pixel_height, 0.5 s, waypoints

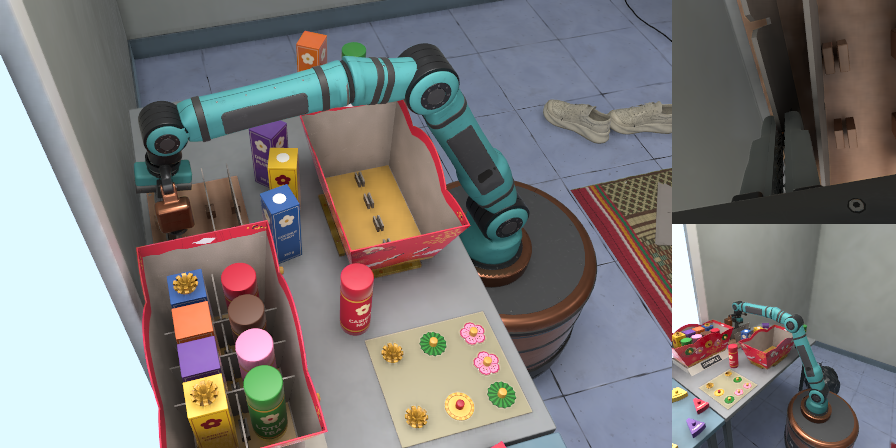R -367 1103 956, -18 98 -5, 94 19 27, 4. Base. Camera 1188, 0 77 64, 100 -1 0

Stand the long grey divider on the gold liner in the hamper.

R160202102500500502496 B500500500
